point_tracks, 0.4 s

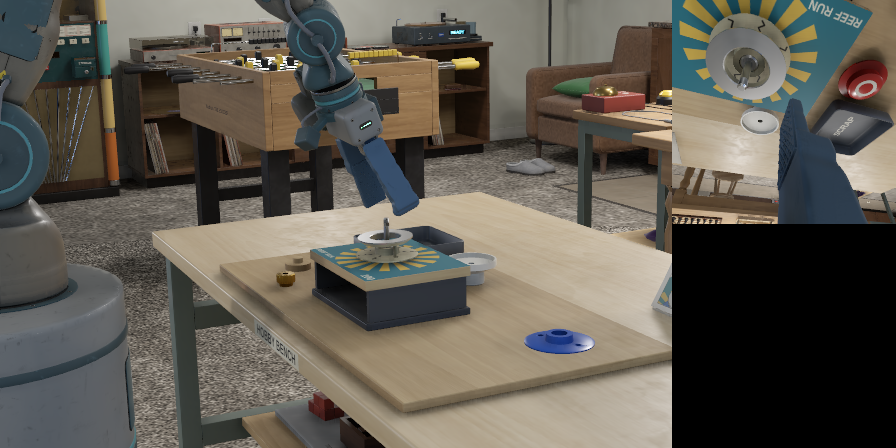R 53 -38 1533, 33 84 43, -43 -28 86, 90. Camera 460, -4 -97 -22
0: (345.4, 118.1, 1.481)
1: (392.8, 205.8, 1.486)
2: (355.9, 185.4, 1.580)

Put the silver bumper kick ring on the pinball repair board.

0: (344.3, 125.3, 1.483)
1: (391.4, 213.0, 1.487)
2: (354.7, 192.1, 1.582)
